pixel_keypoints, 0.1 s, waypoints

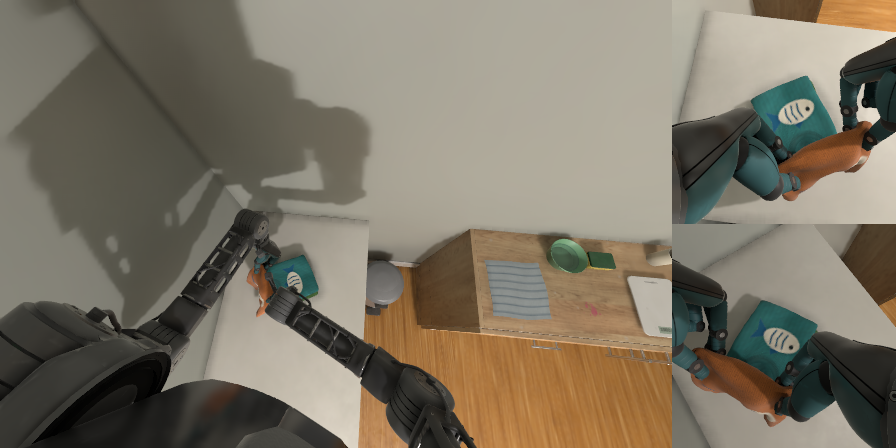R -208 242 838, -72 31 62, 63 -7 77, 1, tips 10 32 125, 24 46 124, 7 51 126, -10 43 56. L -255 153 870, -50 75 44, -65 1 -76, 4, tips 18 -29 125, 24 -48 125, 6 -47 124, -11 -43 56. Base. Camera 1038, 0 -36 -93

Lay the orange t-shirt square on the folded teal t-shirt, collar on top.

R461599506438608510440606501t509537484i494487493m498483490r500499501 L442527504426564509429564500t501463485i494517492m498512493r500500500 B500500501
